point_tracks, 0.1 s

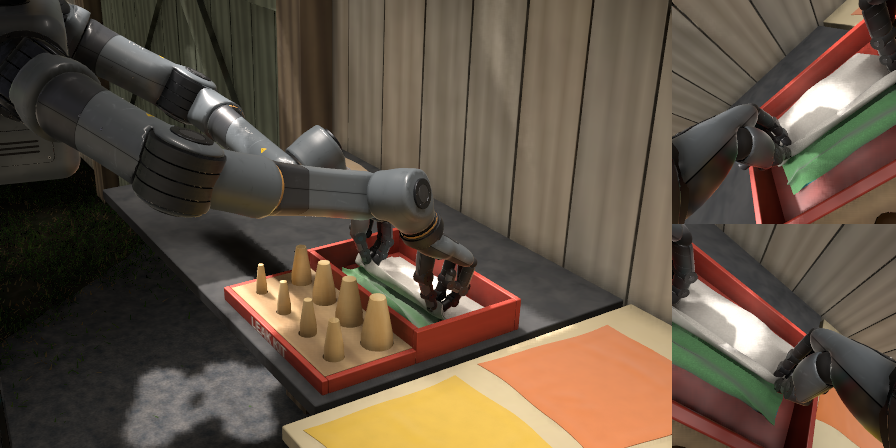R 158 120 1402, -8 93 36, 86 -11 50, 0, tips 16 38 122, 24 50 125, 6 53 122, -14 43 56. L 51 58 1554, -8 93 37, -86 12 -50, 0, tips 18 -50 121, 25 -66 124, 6 -61 124, -14 -43 56. Base. Camera 722, 0 -92 -40
0: (446.1, 228.9, 1.359)
1: (431.0, 301.1, 1.397)
2: (441.3, 299.1, 1.407)
3: (0.016, 0.038, 0.122)
4: (0.024, 0.050, 0.125)
5: (0.006, 0.053, 0.122)
6: (-0.014, 0.043, 0.056)
10: (371.0, 191.3, 1.510)
11: (359.3, 257.2, 1.549)
12: (369.0, 255.6, 1.559)
13: (0.018, -0.050, 0.121)
14: (0.025, -0.066, 0.124)
15: (0.006, -0.061, 0.124)
16: (-0.014, -0.043, 0.056)
base: (0.000, 0.000, 0.000)

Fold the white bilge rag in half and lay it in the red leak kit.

0: (443.0, 231.5, 1.359)
1: (427.6, 303.8, 1.397)
2: (437.9, 301.9, 1.407)
3: (0.019, 0.052, 0.117)
4: (0.023, 0.038, 0.120)
5: (0.006, 0.051, 0.121)
6: (-0.013, 0.043, 0.056)
10: (368.0, 193.7, 1.509)
11: (356.3, 259.6, 1.548)
12: (366.0, 257.9, 1.558)
13: (0.019, -0.061, 0.117)
14: (0.024, -0.060, 0.122)
15: (0.006, -0.054, 0.121)
